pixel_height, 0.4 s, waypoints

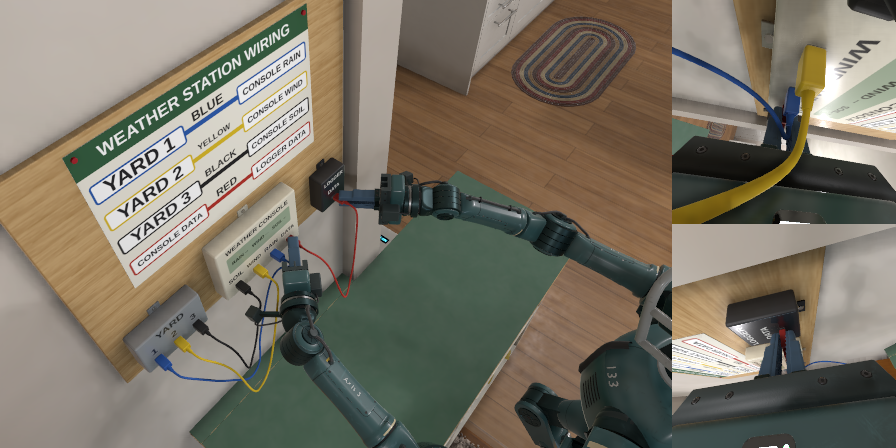R 12 863 748, -100 0 5, 0 100 1, 8. L -89 864 628, -12 -1 99, 1 -100 -1, 8. Base. Camera 1304, -1 79 62, 100 1 0

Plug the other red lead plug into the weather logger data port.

R341195438500502500492 L289244434499498499492 B500500500
